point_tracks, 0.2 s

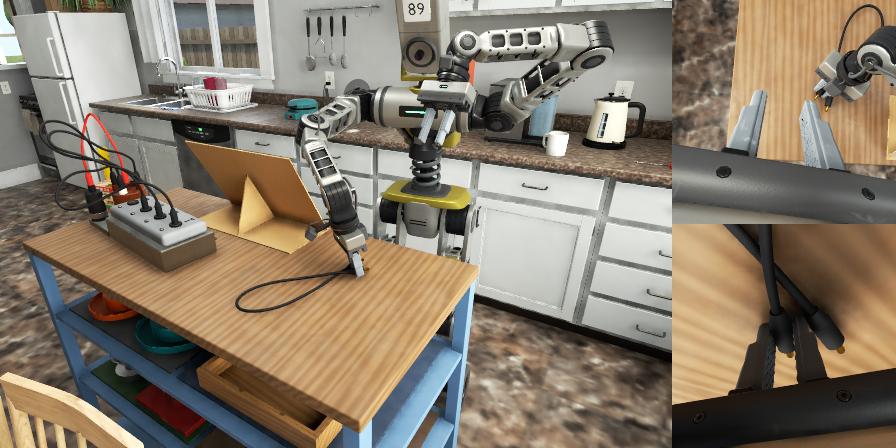R 53 113 1096, 24 85 46, -33 -38 87, 17. L 207 -187 946, -34 94 -3, -75 -25 61, 31. Base. Camera 1471, -3 -91 -41
0: (345.1, 227.6, 1.041)
1: (358.9, 271.6, 1.080)
2: (353.5, 264.7, 1.112)
10: (448.8, 85.1, 0.950)
11: (420.2, 135.1, 0.962)
12: (440.9, 138.1, 0.931)
base: (0.000, 0.000, 0.000)

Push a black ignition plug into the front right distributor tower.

0: (345.1, 226.2, 1.040)
1: (357.6, 268.7, 1.086)
2: (354.6, 265.1, 1.104)
10: (448.7, 85.1, 0.950)
11: (420.2, 135.1, 0.962)
12: (440.9, 138.1, 0.931)
